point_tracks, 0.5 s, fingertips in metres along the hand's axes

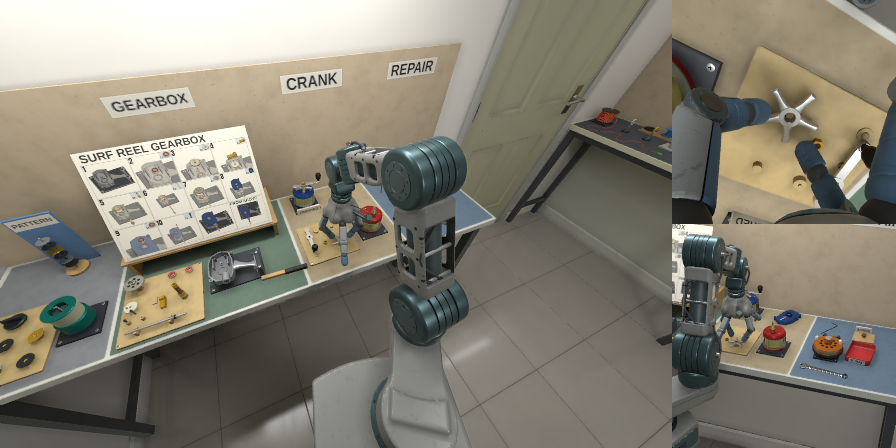R 16 34 821, 0 69 72, -100 6 -5, 38, tips 0 -29 157, 124 0 138, 0 28 157, -124 0 138. Camera 668, 0 -69 -72
0: (340.2, 206.7, 0.734)
1: (348.3, 232.6, 0.822)
2: (331.1, 233.7, 0.819)
3 thumb: (0.000, -0.029, 0.157)
4 index: (0.124, 0.000, 0.138)
5 middle: (0.000, 0.028, 0.157)
6 ring: (-0.124, 0.000, 0.138)

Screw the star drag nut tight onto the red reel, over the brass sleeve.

0: (340.1, 210.9, 0.747)
1: (348.2, 236.0, 0.835)
2: (331.1, 237.1, 0.832)
4 index: (0.123, 0.000, 0.138)
5 middle: (0.000, 0.029, 0.157)
